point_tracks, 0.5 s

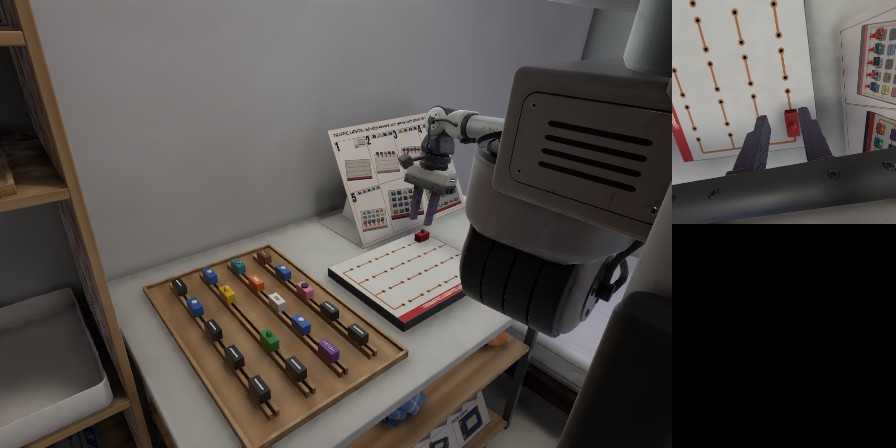R 201 -16 990, -16 93 33, -66 -35 66, 32. Base. Camera 522, 2 -89 -45
0: (432.0, 166.9, 0.950)
1: (428.9, 220.1, 0.972)
2: (411.4, 212.7, 1.007)
base: (0.000, 0.000, 0.000)

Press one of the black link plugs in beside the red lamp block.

0: (412.2, 169.9, 0.895)
1: (415.1, 226.0, 0.918)
2: (392.7, 220.9, 0.939)
